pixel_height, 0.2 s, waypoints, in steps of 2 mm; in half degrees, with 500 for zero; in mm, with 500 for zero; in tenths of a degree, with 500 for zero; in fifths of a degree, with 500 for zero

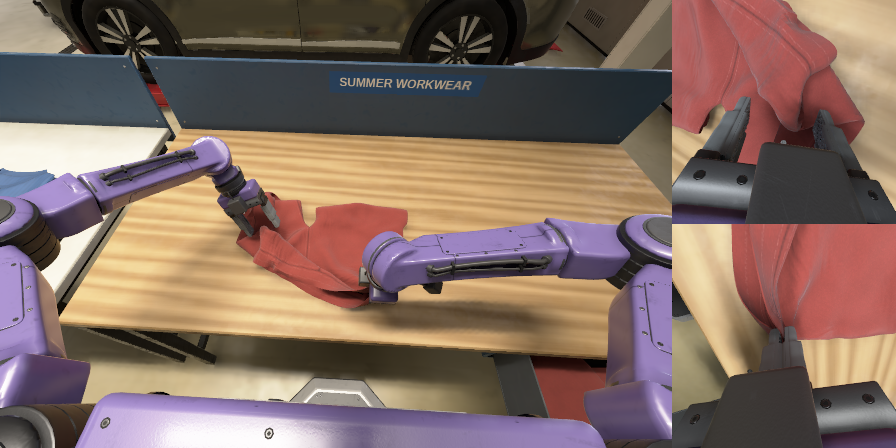R 93 578 237, 2 98 19, 7 -20 98, 4. L -195 582 411, 37 90 -25, -93 35 -13, 70. Base. Head 3 54. Camera 1471, 0 81 58, 100 0 0

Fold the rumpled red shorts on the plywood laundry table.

R376287446500500500498 L252217460503494499499 B500500500
